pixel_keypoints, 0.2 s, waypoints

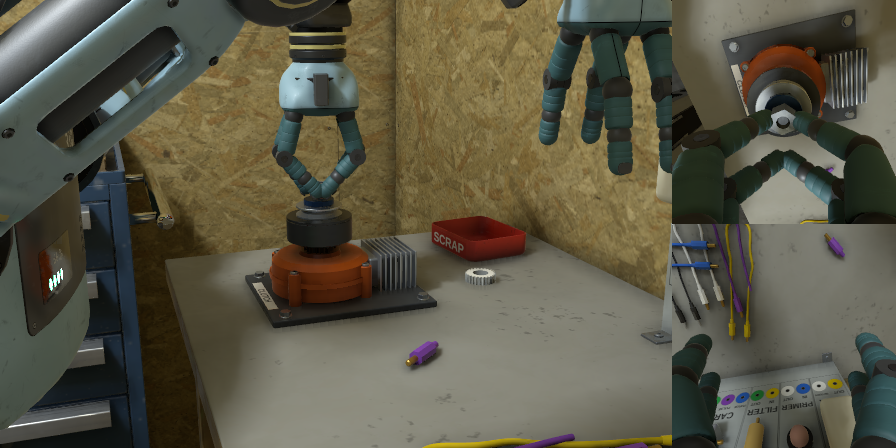R 204 -64 593, 2 97 26, -11 -25 96, 112, tips 19 -66 131, 19 66 131, -19 66 131, -19 -66 131. L -17 -41 847, 1 97 25, 100 -3 8, 12, tips 18 13 130, 19 -15 130, -19 -5 127, -19 5 127. Base. Camera 313, -2 -97 -26

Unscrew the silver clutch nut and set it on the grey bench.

R776135499807395499731356499 L491272504500436511487440498t501470482i500545464m500533472r500467472 B500500500
